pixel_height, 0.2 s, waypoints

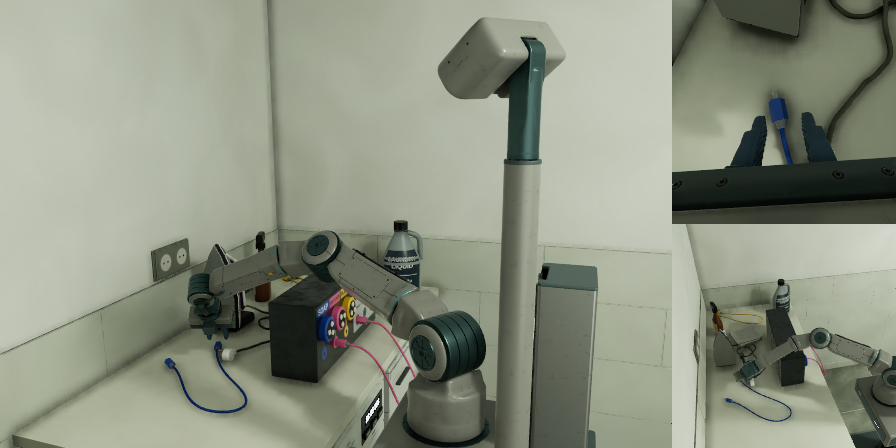R -346 640 1597, 0 78 62, 100 0 0, 36. Base. Camera 698, 0 20 98, 100 2 0

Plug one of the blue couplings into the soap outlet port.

R216337043500500500497 B500500500
